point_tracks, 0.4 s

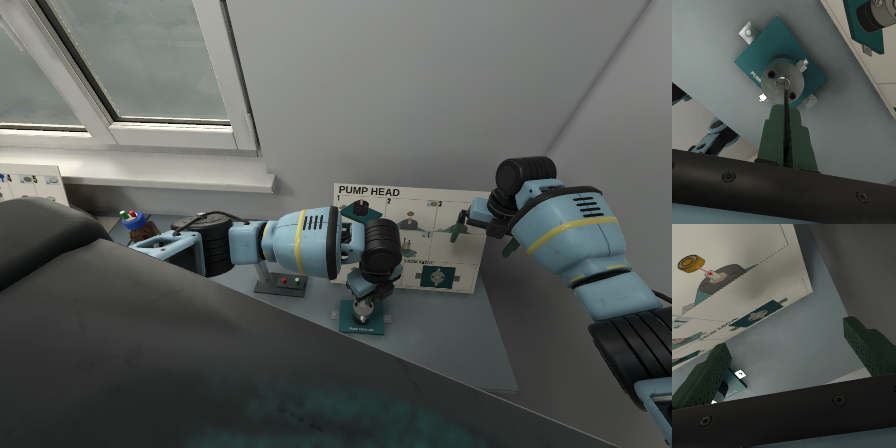R 351 49 650, 1 66 75, 93 28 -25, 110. L 81 174 629, 0 66 75, 86 -39 34, 4. Base. Head 22 48. Camera 721, 0 -67 -74
0: (501.5, 208.4, 0.560)
1: (451.2, 235.4, 0.666)
2: (507.9, 251.2, 0.633)
10: (374.6, 269.7, 0.539)
11: (373.2, 294.3, 0.633)
12: (365.0, 299.1, 0.625)
base: (0.000, 0.000, 0.000)
head: (0.384, 0.839)

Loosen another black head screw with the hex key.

10: (373.9, 269.9, 0.538)
11: (372.7, 298.4, 0.625)
12: (364.5, 295.6, 0.630)
